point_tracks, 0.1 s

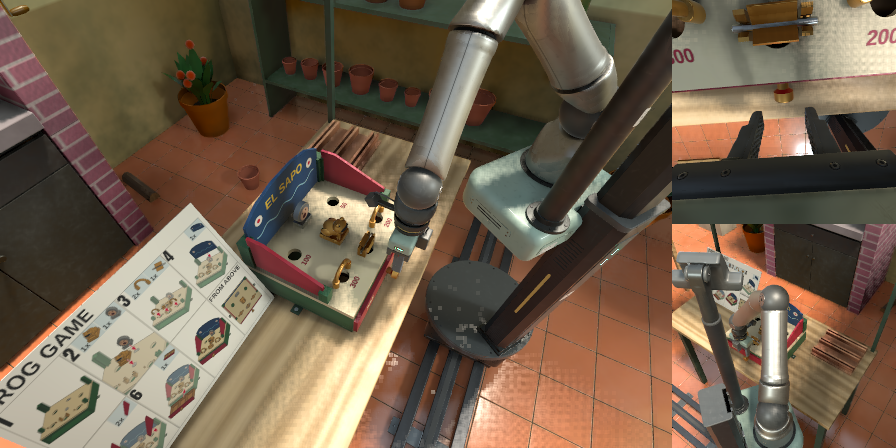R 148 76 779, 1 63 78, 47 -69 56, 44. Base. Camera 752, -1 -63 -78
0: (409.1, 223.4, 0.686)
1: (395.3, 267.8, 0.761)
2: (405.7, 246.6, 0.797)
base: (0.000, 0.000, 0.000)

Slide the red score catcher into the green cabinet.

0: (419.5, 211.2, 0.649)
1: (401.4, 264.9, 0.715)
2: (416.9, 232.3, 0.768)
